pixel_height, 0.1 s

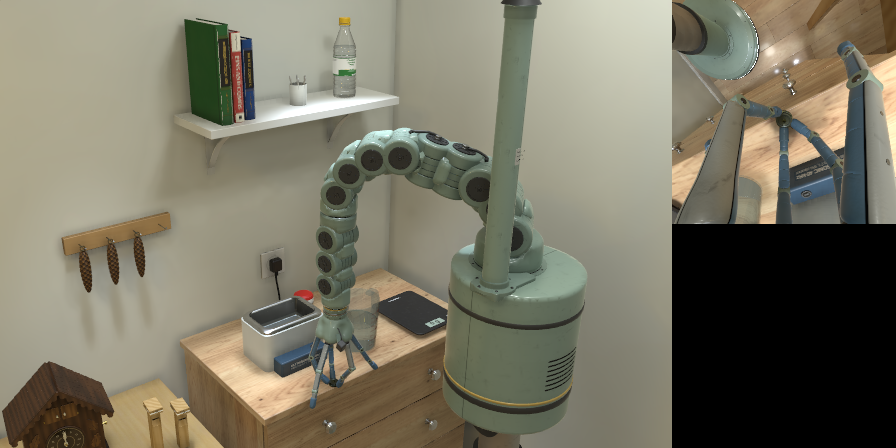R -5 1062 1514, -2 100 1, -72 -2 70, 19, tips 0 -16 191, 110 -36 186, 9 13 191, -9 12 191, -115 -37 184. Camera 1072, 0 38 92, 100 0 0

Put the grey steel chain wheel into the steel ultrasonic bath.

R333380011500500500485t500507497i493502503m497495498r503495499l497499498
